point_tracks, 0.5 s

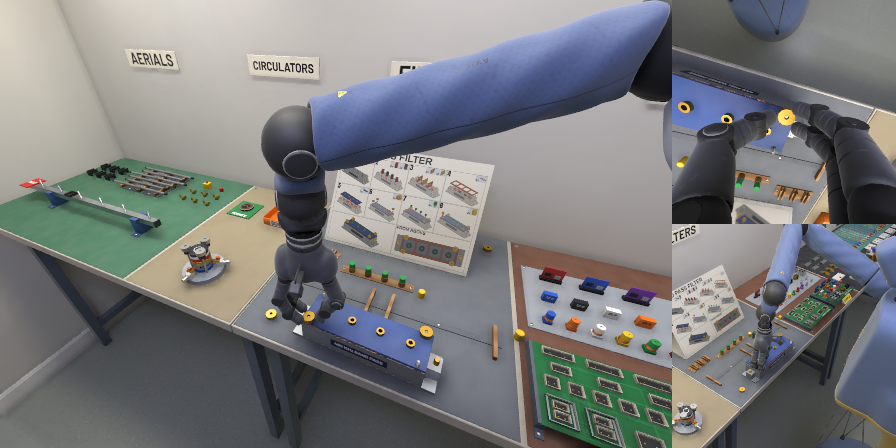R -52 176 595, 0 82 57, -98 -10 15, 18, tips 0 -21 177, 15 19 177, -15 21 178. Camera 577, 0 -82 -57
0: (305.6, 266.4, 0.527)
1: (318.3, 312.2, 0.593)
2: (299.7, 309.3, 0.598)
3: (0.000, -0.021, 0.177)
4: (0.015, 0.019, 0.177)
5: (-0.015, 0.021, 0.178)

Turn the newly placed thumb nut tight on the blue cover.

0: (305.3, 264.9, 0.529)
1: (316.1, 303.6, 0.609)
2: (300.7, 314.9, 0.586)
3: (0.000, -0.022, 0.177)
4: (0.015, 0.021, 0.178)
5: (-0.015, 0.022, 0.178)
